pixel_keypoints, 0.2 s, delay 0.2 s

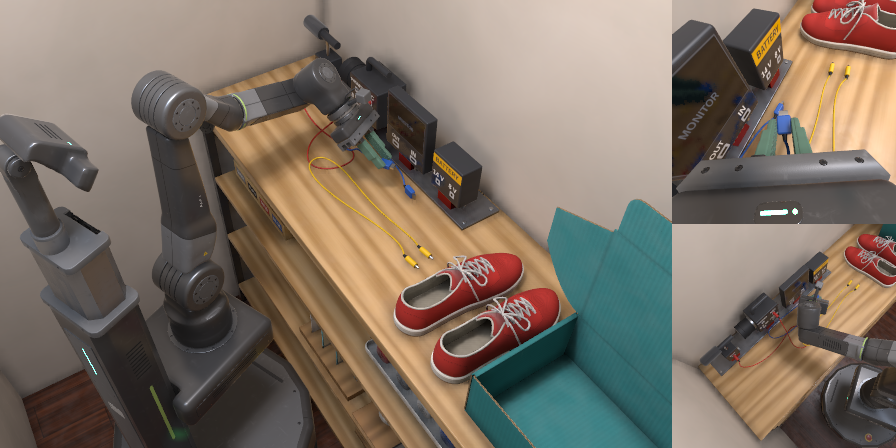R 102 -144 1518, 64 73 26, -51 65 -57, 20. Camera 1110, -3 -68 -73

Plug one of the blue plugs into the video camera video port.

R500330506539377513537386520
